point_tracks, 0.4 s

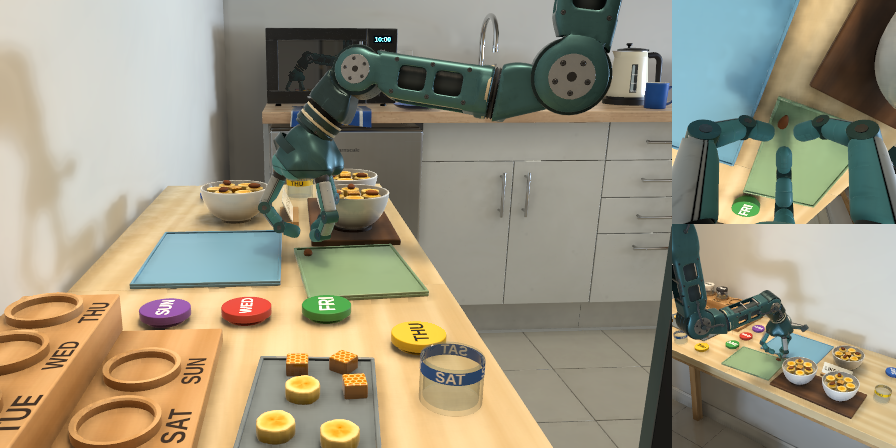R -39 19 903, 0 96 27, 100 1 -1, 24, tips 0 -21 137, 18 10 137, -18 10 137. Base. Camera 1109, 0 -96 -26
0: (307.4, 153.8, 0.871)
1: (292.8, 236.4, 0.904)
2: (323.5, 236.6, 0.903)
3: (0.000, -0.021, 0.137)
4: (0.018, 0.010, 0.137)
5: (-0.018, 0.010, 0.137)
base: (0.000, 0.000, 0.000)

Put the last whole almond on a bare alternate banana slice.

0: (307.6, 167.9, 0.877)
1: (293.0, 249.5, 0.909)
2: (323.6, 249.8, 0.909)
4: (0.018, 0.011, 0.136)
